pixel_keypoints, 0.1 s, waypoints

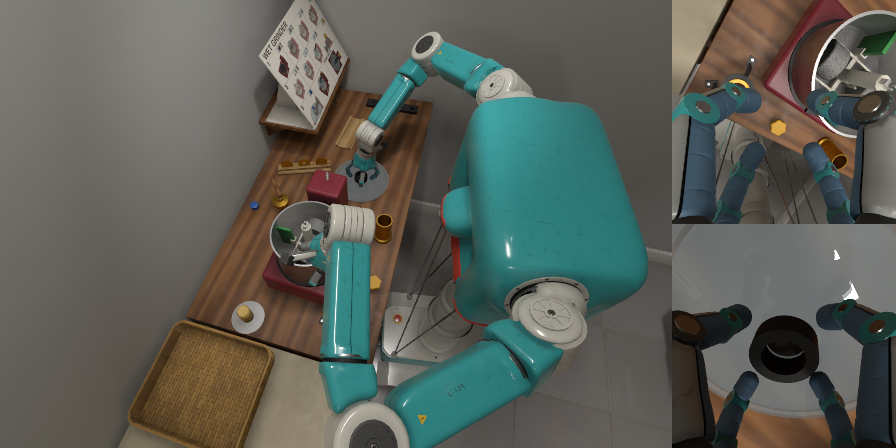R 92 -176 1307, -6 48 88, -11 87 -48, 62, tips 0 -38 123, 37 0 123, 0 37 123, -37 0 123. L -29 87 753, -23 39 89, -86 -51 0, 46, tips 0 30 123, 30 0 123, 0 -30 123, -30 0 123. Base. Camera 1885, -5 -52 -85

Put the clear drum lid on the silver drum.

R528395500525416497523437504t500512500i488500500m500488500r512500500 L498532500473549500498571500t500500500i500500500m500500500r500500500 B500500500
